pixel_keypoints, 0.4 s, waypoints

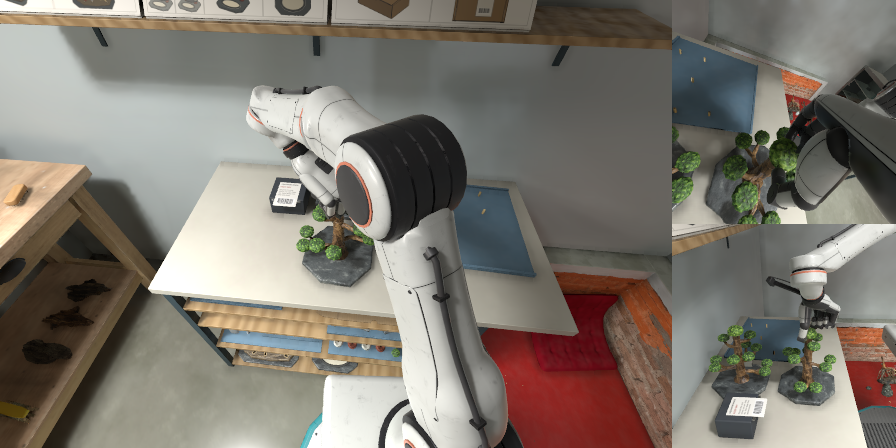R 9 -42 780, 6 57 82, 85 40 -34, 31, tips 22 30 159, 23 102 158, 9 62 97, -14 57 87, -30 57 78. Base. Camera 786, 0 -65 -76

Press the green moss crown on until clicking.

R500424495496469492509476499t501504499i501498499m500501497r499503497l500501498 B500500500
